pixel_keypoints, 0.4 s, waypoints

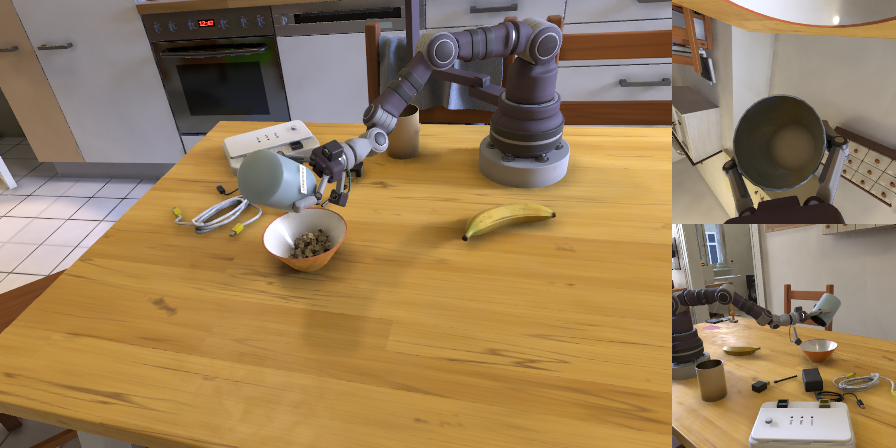R -82 -56 750, -75 42 -51, 63 69 -36, 75. Camera 553, -11 -81 -58

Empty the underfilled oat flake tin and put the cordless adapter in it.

R507384485432405477462470516
